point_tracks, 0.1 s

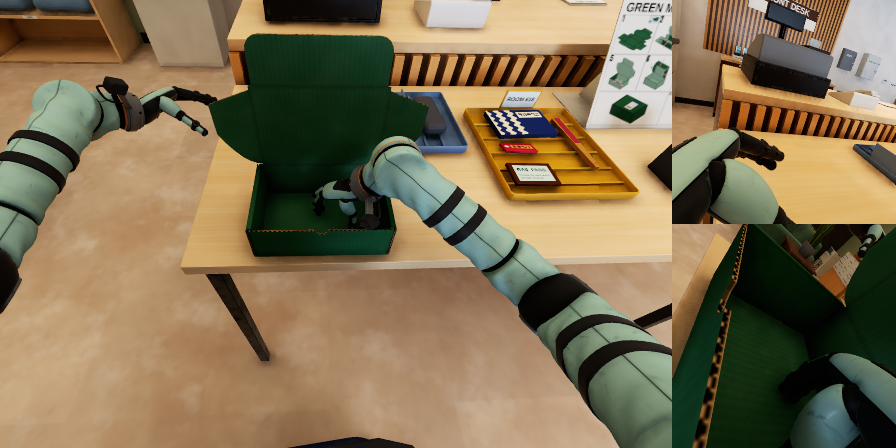R -2 -13 617, -3 60 80, -85 -44 30, 62, tips 12 2 104, 18 76 105, 3 76 105. L -251 -212 593, 86 25 45, 7 81 -59, 81, tips 13 11 103, 17 -89 104, 4 -90 105. Base. Head -8 39. Camera 1275, 3 -61 -79
0: (336.3, 173.5, 0.521)
1: (351.5, 225.6, 0.605)
2: (317.4, 208.2, 0.629)
3: (0.012, 0.002, 0.104)
4: (0.018, 0.076, 0.105)
5: (0.003, 0.076, 0.105)
10: (135.5, 86.7, 0.539)
11: (201.6, 130.4, 0.563)
12: (210.7, 99.7, 0.622)
13: (0.013, 0.011, 0.103)
14: (0.017, -0.089, 0.104)
15: (0.004, -0.090, 0.105)
base: (0.000, 0.000, 0.000)
head: (-0.140, 0.689)

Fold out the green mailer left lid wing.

0: (336.3, 176.9, 0.528)
1: (351.9, 228.3, 0.611)
2: (317.8, 211.1, 0.636)
3: (0.014, 0.002, 0.105)
4: (0.018, 0.077, 0.105)
5: (0.004, 0.078, 0.107)
10: (156.8, 89.3, 0.546)
11: (223.2, 129.3, 0.569)
12: (227.9, 100.1, 0.630)
13: (0.013, 0.011, 0.104)
15: (0.004, -0.089, 0.105)
head: (-0.138, 0.688)
